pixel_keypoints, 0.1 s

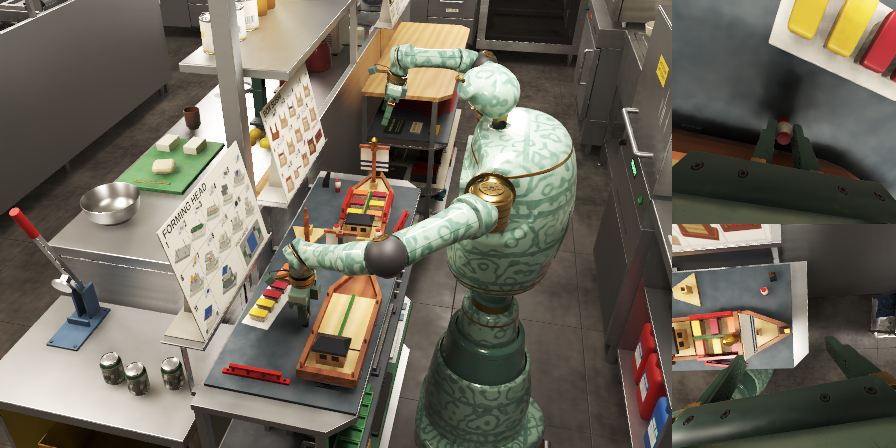R 169 -376 2132, -24 79 57, 8 -57 82, 110. L -84 248 1681, 3 82 57, 22 -56 80, 22. Base. Camera 2081, -2 -82 -57

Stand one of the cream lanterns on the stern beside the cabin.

R558287500 L466584499469628496466640501 B500500500
